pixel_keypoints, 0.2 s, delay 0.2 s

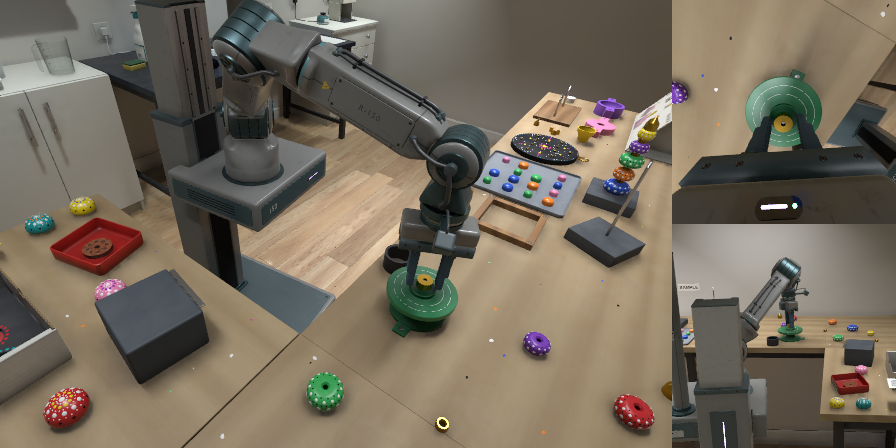R 147 91 643, -6 80 59, -99 -14 8, 37. Camera 525, 6 -80 -60

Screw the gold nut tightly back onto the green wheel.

R603493502597569530577592472
